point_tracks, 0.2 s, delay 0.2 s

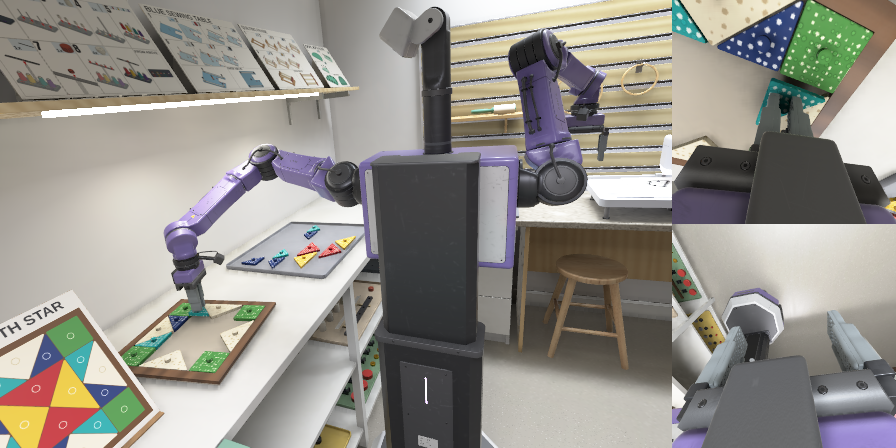R 730 -201 1113, 11 94 32, 91 3 -41, 94. L -399 234 1073, 11 94 32, 4 -32 95, 13. Base. Camera 564, -11 -94 -32
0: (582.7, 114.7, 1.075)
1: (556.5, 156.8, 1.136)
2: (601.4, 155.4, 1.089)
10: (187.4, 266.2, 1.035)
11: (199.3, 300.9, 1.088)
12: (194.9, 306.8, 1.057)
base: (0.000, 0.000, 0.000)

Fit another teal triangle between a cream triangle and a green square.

0: (582.7, 114.7, 1.074)
1: (556.5, 156.8, 1.136)
2: (601.3, 155.3, 1.089)
10: (189.5, 269.5, 1.048)
11: (200.3, 304.8, 1.095)
12: (197.7, 308.4, 1.076)
